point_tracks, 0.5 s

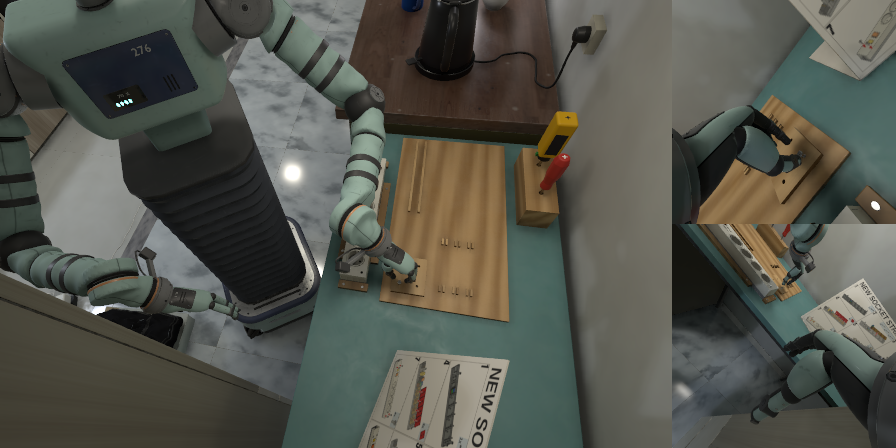R -254 177 750, 10 50 86, 99 4 -13, 81, tips 13 -10 103, 18 89 104, 3 90 105. L 142 119 807, 15 51 85, -92 -24 31, 10, tips 13 -24 104, 13 -55 105, 5 -37 62. Base. Camera 819, -9 -50 -86
0: (185.0, 289.0, 0.647)
1: (188.3, 307.6, 0.757)
2: (234.6, 311.0, 0.743)
3: (0.013, -0.010, 0.103)
4: (0.018, 0.089, 0.104)
5: (0.003, 0.090, 0.105)
10: (399.3, 252.7, 0.706)
11: (392.7, 274.9, 0.812)
12: (405.8, 278.8, 0.803)
13: (0.013, -0.024, 0.104)
14: (0.013, -0.055, 0.105)
15: (0.005, -0.037, 0.062)
base: (0.000, 0.000, 0.000)

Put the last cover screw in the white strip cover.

0: (185.2, 289.1, 0.647)
1: (188.5, 307.6, 0.757)
2: (234.7, 311.1, 0.743)
10: (398.5, 255.8, 0.719)
11: (392.1, 277.3, 0.825)
12: (404.9, 281.1, 0.816)
13: (0.013, -0.023, 0.104)
